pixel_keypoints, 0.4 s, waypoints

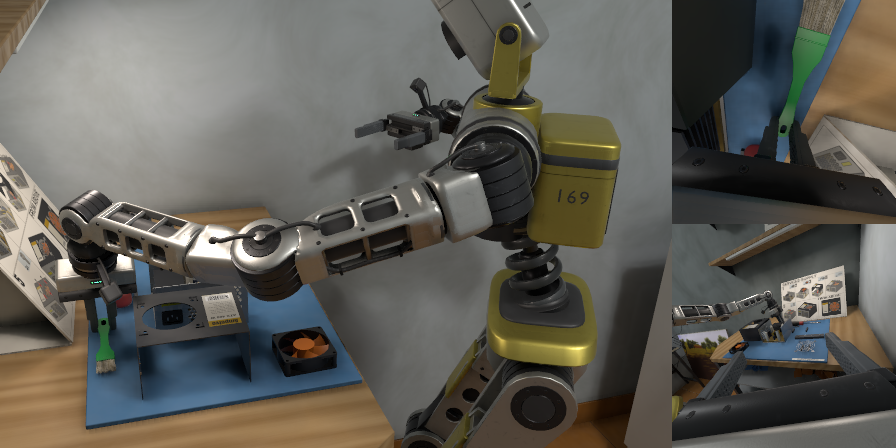R 90 -177 1439, -77 30 -56, -63 -29 72, 110. L -369 155 1110, -10 79 60, -95 11 -30, 15. Base. Camera 612, 2 -92 -40

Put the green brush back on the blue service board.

L260559499251648498285641502 B500500500
